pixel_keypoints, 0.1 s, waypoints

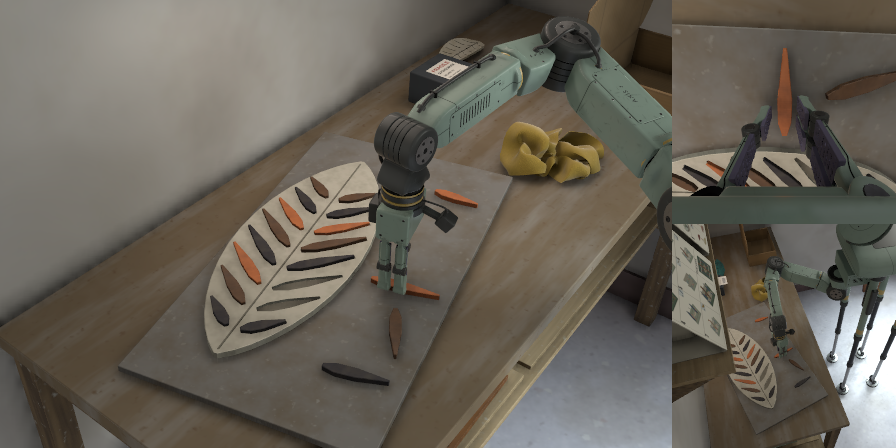R 97 78 1332, -1 79 61, -38 56 -74, 32. Base. Camera 917, 1 -79 -61

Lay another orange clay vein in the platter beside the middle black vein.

R563488504564563504554592504 B501501500
